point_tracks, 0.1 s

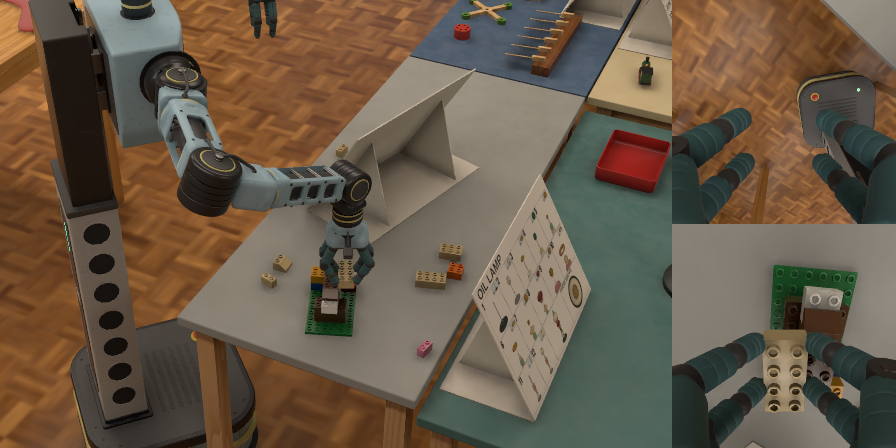R 21 97 2028, -1 80 61, -100 1 -2, 25, tips 19 -19 130, 19 21 131, -19 21 131, -19 -20 131. L -175 -476 2439, -1 79 62, 19 61 -77, 44, tips 18 30 131, 19 -30 131, -19 -30 131, -19 30 131. Base. Camera 1429, 1 -79 -61
0: (346.4, 223.8, 1.955)
1: (356.7, 271.4, 2.028)
2: (334.4, 271.5, 2.027)
3: (0.019, -0.019, 0.130)
4: (0.019, 0.021, 0.131)
5: (-0.019, 0.021, 0.131)
6: (-0.019, -0.020, 0.131)
10: (260.5, -21.5, 2.365)
11: (264.0, 31.3, 2.415)
12: (260.4, 19.2, 2.464)
13: (0.018, 0.030, 0.131)
14: (0.019, -0.030, 0.131)
15: (-0.019, -0.030, 0.131)
16: (-0.019, 0.030, 0.131)
base: (0.000, 0.000, 0.000)

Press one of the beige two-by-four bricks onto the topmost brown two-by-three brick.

0: (333.6, 214.1, 1.966)
1: (339.7, 262.1, 2.039)
2: (324.7, 261.1, 2.040)
3: (0.019, 0.005, 0.119)
4: (0.019, -0.016, 0.110)
5: (-0.019, -0.014, 0.111)
6: (-0.019, 0.015, 0.112)
10: (260.5, -21.5, 2.365)
11: (264.1, 31.3, 2.415)
12: (260.5, 19.2, 2.464)
16: (-0.019, 0.029, 0.131)
